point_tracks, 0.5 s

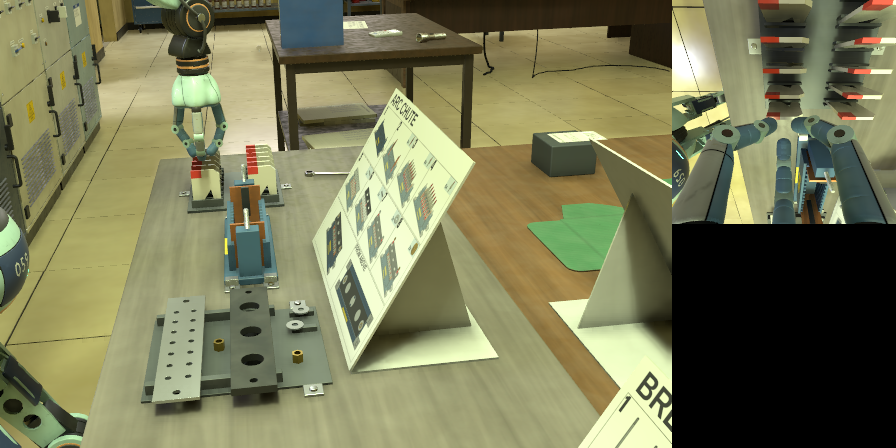R -258 -141 1478, 4 93 37, 93 11 -36, 20, tips 0 -18 147, 16 9 146, -16 9 147. Base. Camera 530, -3 -93 -37
0: (194.3, 87.5, 1.434)
1: (191.8, 148.8, 1.486)
2: (209.8, 150.3, 1.471)
3: (0.000, -0.018, 0.147)
4: (0.016, 0.009, 0.146)
5: (-0.016, 0.009, 0.147)
base: (0.000, 0.000, 0.000)

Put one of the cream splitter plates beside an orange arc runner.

0: (197.5, 109.5, 1.453)
1: (196.9, 169.4, 1.503)
2: (210.7, 170.7, 1.492)
3: (0.000, -0.013, 0.147)
4: (0.012, 0.007, 0.146)
5: (-0.012, 0.007, 0.147)
